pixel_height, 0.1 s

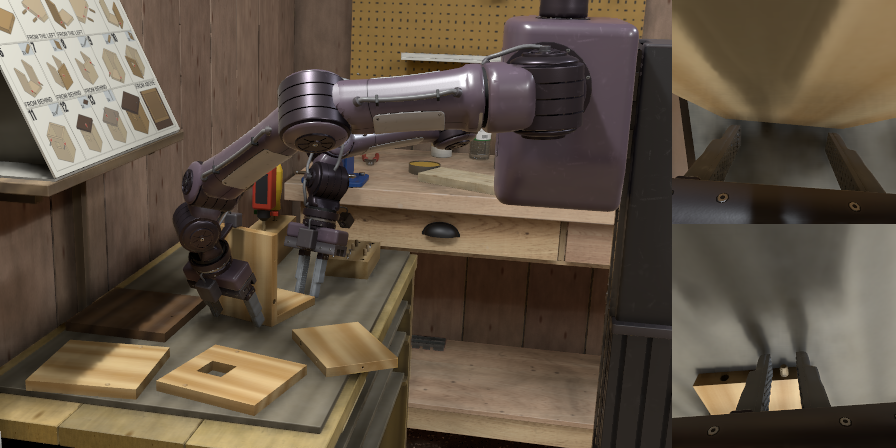R -40 565 1628, -16 95 -27, 86 0 -51, 22. L -159 564 1492, 26 87 43, 86 0 -51, 80. Base. Camera 595, 1 26 97, 100 -2 0

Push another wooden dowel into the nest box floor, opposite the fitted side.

R309281042503495503500 L235312033500500500500 B500500500
